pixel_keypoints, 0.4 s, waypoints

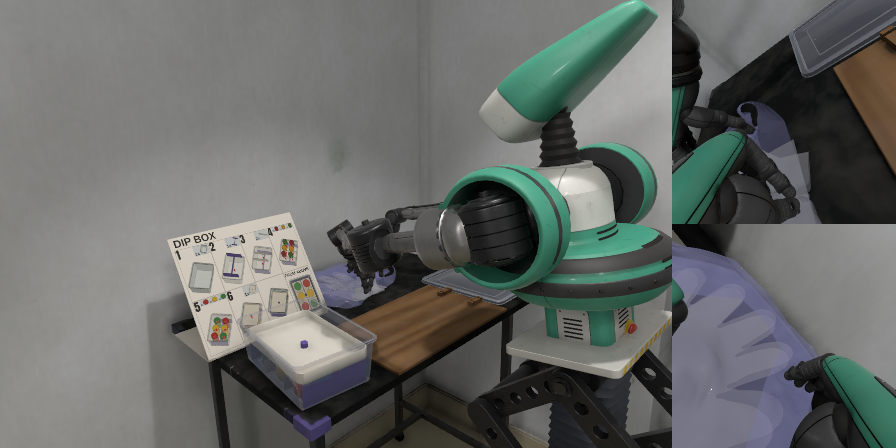R 99 158 1570, 3 97 25, -88 -9 47, 96, tips 15 -9 123, 21 106 124, 4 107 125, -12 107 122, -28 103 103. L 96 192 1415, 5 97 24, -57 22 -79, 0, tips 15 -38 125, 17 -52 126, 7 -43 70, -10 -40 62, -21 -40 56. Base. Camera 1341, -5 -97 -24

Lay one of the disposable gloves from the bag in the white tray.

R528519500544574500513566500t499501500i500500500m500500500r500499500l500501499 L544532469543593467547588472t504469485i506530484m500500496r500500496l500500497 B500500500
